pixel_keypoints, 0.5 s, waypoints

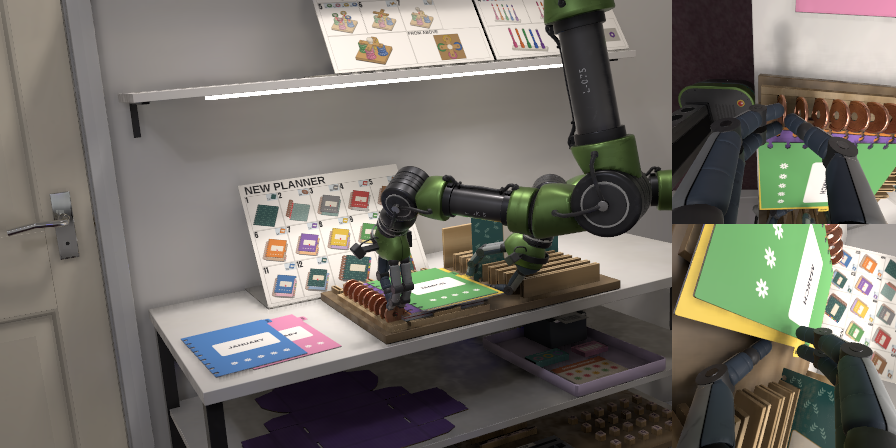R 306 115 1556, -68 50 53, -54 -84 10, 26, tips 0 -22 146, 12 21 147, -12 21 146. L 110 146 1413, 6 96 26, -40 -21 89, 1, tips 0 9 145, 12 -9 146, -12 -8 147. Base. Camera 1295, -8 -98 -21

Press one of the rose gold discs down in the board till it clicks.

R689539500650595500637565500t500499500i500500500m500500500 L553521499555608497557611501t500496499i500504498m500504498 B500500500
